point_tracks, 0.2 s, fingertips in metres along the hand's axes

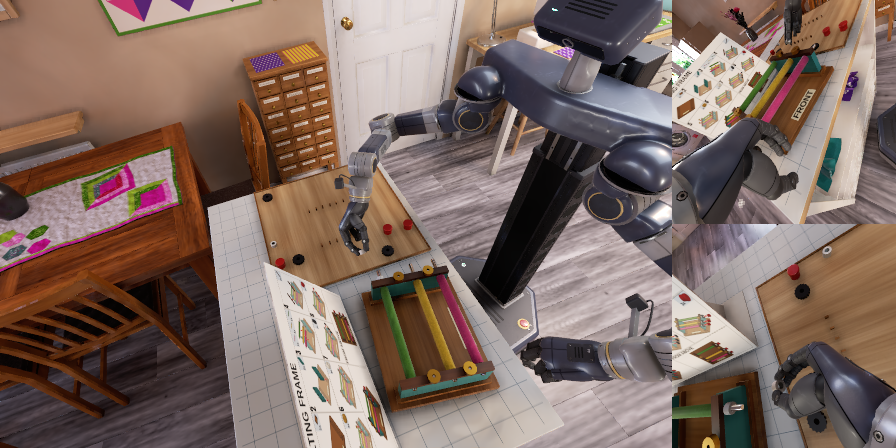R 73 70 942, 41 90 -16, -67 41 62, 11, tips 16 32 124, 23 59 126, 7 58 125, -10 43 56, -22 42 51. L 434 291 686, 10 64 76, 93 21 -30, 32, tips 15 -23 124, 24 -70 125, 6 -70 125, -10 -40 66, -21 -39 59. Base. Camera 1715, -10 -64 -76
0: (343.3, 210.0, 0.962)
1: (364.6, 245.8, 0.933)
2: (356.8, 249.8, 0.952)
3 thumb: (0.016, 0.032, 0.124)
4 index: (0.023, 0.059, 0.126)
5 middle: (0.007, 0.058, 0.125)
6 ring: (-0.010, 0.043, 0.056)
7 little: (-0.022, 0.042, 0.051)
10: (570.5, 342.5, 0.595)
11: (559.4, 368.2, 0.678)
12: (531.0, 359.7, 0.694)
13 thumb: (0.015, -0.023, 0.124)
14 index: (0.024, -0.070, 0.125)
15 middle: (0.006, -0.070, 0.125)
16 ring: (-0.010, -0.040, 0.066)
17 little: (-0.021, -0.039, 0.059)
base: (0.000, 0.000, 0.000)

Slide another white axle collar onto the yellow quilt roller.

0: (353.4, 209.6, 0.978)
1: (372.3, 244.8, 0.936)
2: (367.7, 247.8, 0.950)
3 thumb: (0.018, 0.047, 0.119)
4 index: (0.022, 0.049, 0.122)
5 middle: (0.007, 0.053, 0.123)
7 little: (-0.021, 0.041, 0.052)
10: (570.5, 342.5, 0.595)
11: (559.3, 368.2, 0.678)
12: (531.2, 359.7, 0.694)
13 thumb: (0.016, -0.023, 0.124)
14 index: (0.024, -0.070, 0.126)
16 ring: (-0.010, -0.040, 0.067)
